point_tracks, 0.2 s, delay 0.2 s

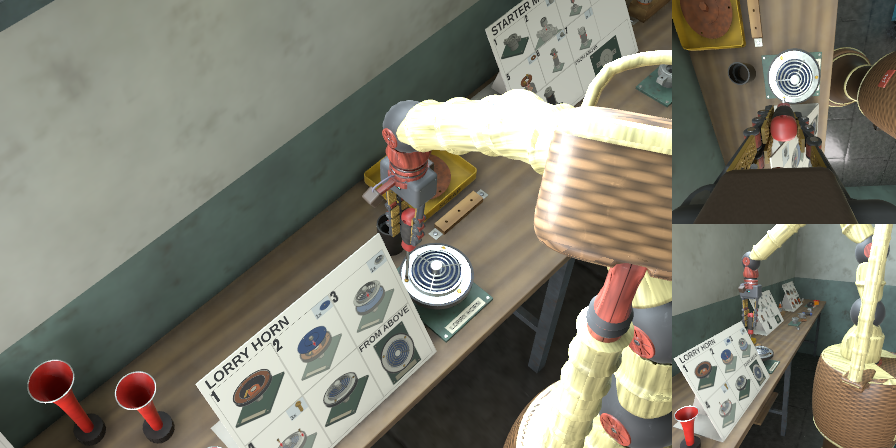R 131 10 1579, 6 59 81, 67 58 -47, 30. Base. Camera 1552, -7 -57 -82
0: (407.3, 187.6, 1.483)
1: (397.2, 220.4, 1.591)
2: (416.5, 236.3, 1.568)
base: (0.000, 0.000, 0.000)

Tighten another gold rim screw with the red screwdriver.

0: (407.8, 188.3, 1.484)
1: (407.2, 224.3, 1.587)
2: (406.2, 233.3, 1.575)
